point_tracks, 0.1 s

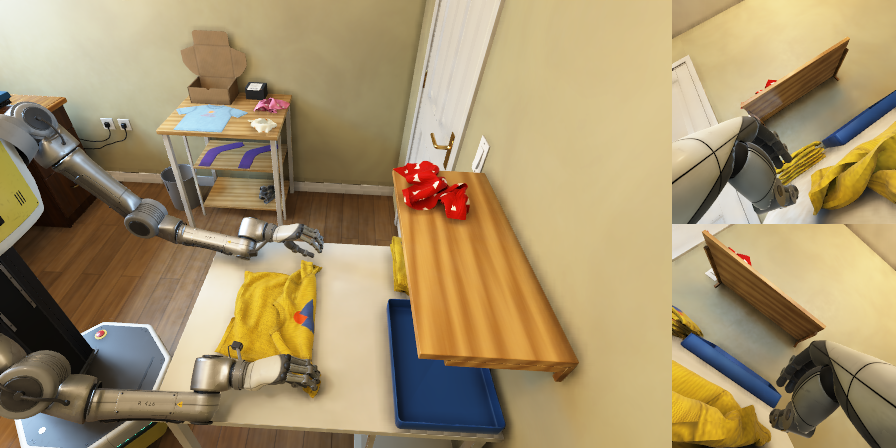R -67 378 867, 78 50 38, 62 -57 -53, 32, tips 15 27 134, 25 75 136, 6 75 136, -11 75 131. L -73 93 1205, 77 58 27, -60 51 61, 32, tips 15 -27 134, 25 -74 135, 7 -75 136, -11 -75 131. Base. Camera 1697, 4 -75 -65
0: (265.2, 361.0, 0.822)
1: (301.3, 381.9, 0.881)
2: (313.8, 374.6, 0.853)
3: (0.015, 0.027, 0.134)
4: (0.025, 0.075, 0.136)
5: (0.006, 0.075, 0.136)
6: (-0.011, 0.075, 0.131)
10: (284.8, 230.1, 1.172)
11: (309.2, 253.9, 1.221)
12: (317.9, 246.8, 1.189)
13: (0.015, -0.027, 0.134)
14: (0.025, -0.074, 0.135)
15: (0.007, -0.075, 0.136)
16: (-0.011, -0.075, 0.131)
base: (0.000, 0.000, 0.000)

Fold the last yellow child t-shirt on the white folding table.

0: (265.1, 361.1, 0.820)
1: (301.1, 382.1, 0.879)
2: (313.7, 374.8, 0.851)
3: (0.014, 0.026, 0.135)
10: (284.9, 229.4, 1.172)
11: (309.1, 253.3, 1.221)
12: (317.8, 246.3, 1.189)
13: (0.014, -0.027, 0.134)
14: (0.025, -0.075, 0.135)
15: (0.007, -0.074, 0.136)
